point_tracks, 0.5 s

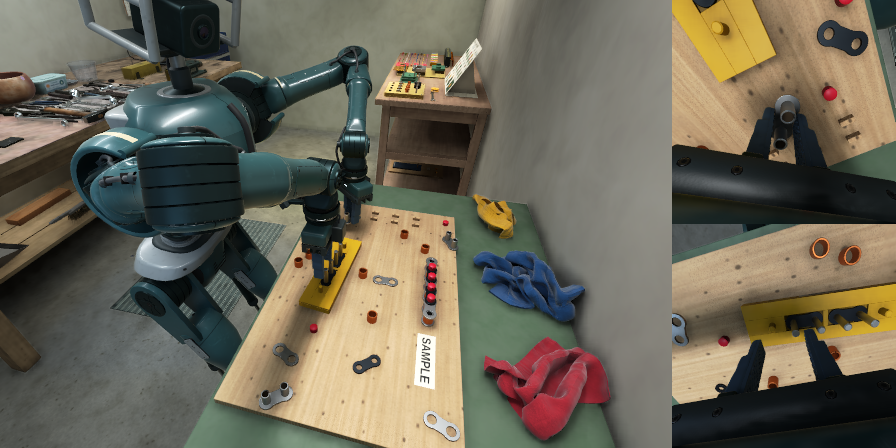R -27 84 720, 0 80 59, 26 -57 78, 47. L 43 -21 936, -1 81 59, -53 -50 68, 23. Base. Camera 1444, 1 -81 -59
0: (320.7, 216.4, 0.649)
1: (317.3, 273.4, 0.695)
2: (326.5, 252.5, 0.746)
10: (352.4, 176.7, 0.865)
11: (346.3, 211.6, 0.950)
12: (355.1, 219.3, 0.921)
base: (0.000, 0.000, 0.000)

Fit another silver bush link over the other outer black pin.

0: (298.7, 256.0, 0.561)
1: (301.0, 316.4, 0.610)
2: (303.5, 293.1, 0.654)
10: (348.1, 176.6, 0.797)
11: (343.7, 216.6, 0.874)
12: (349.5, 219.8, 0.863)
